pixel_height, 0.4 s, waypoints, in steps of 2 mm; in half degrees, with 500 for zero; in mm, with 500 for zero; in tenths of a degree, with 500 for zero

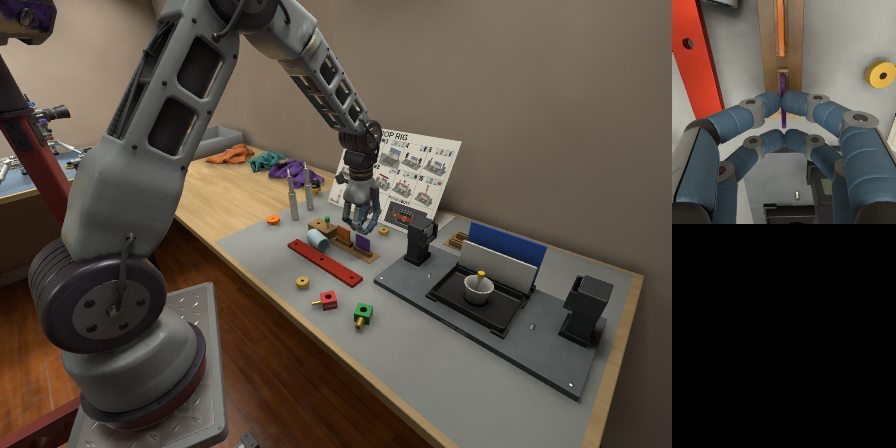R 45 441 708, 0 100 1, 72 -1 70, 0, tips 18 -9 144, 18 6 143, -18 6 143, -18 -7 143. Base. Camera 1291, -3 52 86, 100 6 0

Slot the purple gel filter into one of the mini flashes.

R362234414500500500513t500495503i500507504m500507504r500494504 B500500500
